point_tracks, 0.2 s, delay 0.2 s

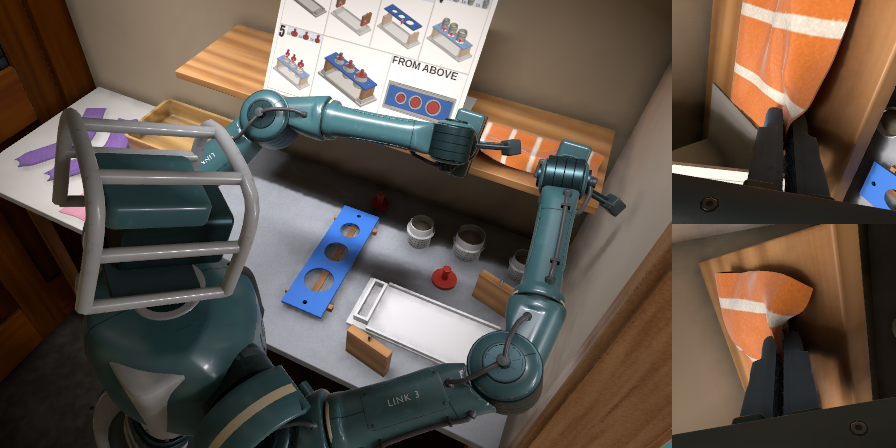R 414 -89 950, 41 -11 91, -28 93 24, 3. L 256 -152 999, 38 -13 92, -29 93 25, 4. Base. Camera 1012, 3 -68 -73
0: (563.1, 175.6, 0.841)
1: (566.4, 167.5, 0.947)
2: (561.6, 179.5, 0.953)
10: (459.6, 142.4, 0.889)
11: (467.4, 149.2, 1.002)
12: (471.9, 137.0, 0.996)
base: (0.000, 0.000, 0.000)

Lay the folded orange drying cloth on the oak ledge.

0: (563.6, 174.7, 0.840)
1: (568.4, 162.7, 0.944)
2: (560.4, 182.7, 0.953)
10: (460.1, 141.7, 0.887)
11: (466.4, 152.7, 1.002)
12: (473.8, 132.3, 0.992)
